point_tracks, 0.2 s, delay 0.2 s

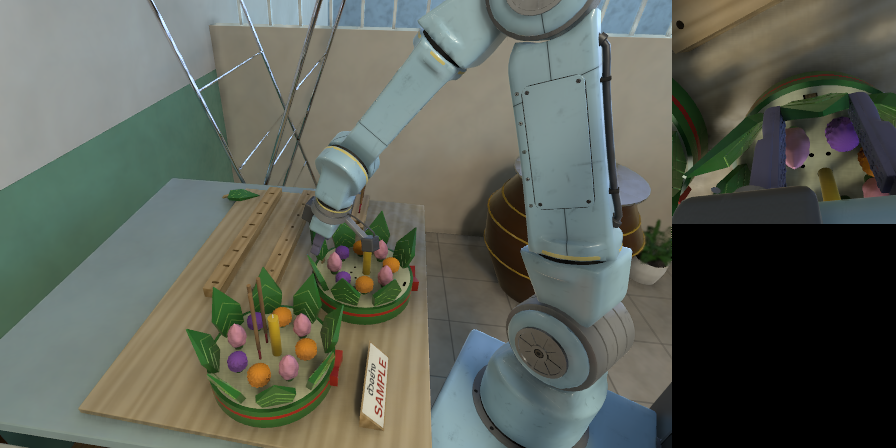R -35 43 726, -28 71 64, 38 -53 76, 41. Base. Camera 547, 1 -83 -56
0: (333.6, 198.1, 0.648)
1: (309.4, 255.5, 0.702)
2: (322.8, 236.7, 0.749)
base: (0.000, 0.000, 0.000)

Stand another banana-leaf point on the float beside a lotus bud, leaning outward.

0: (333.4, 207.9, 0.660)
1: (310.2, 263.2, 0.715)
2: (322.5, 245.5, 0.758)
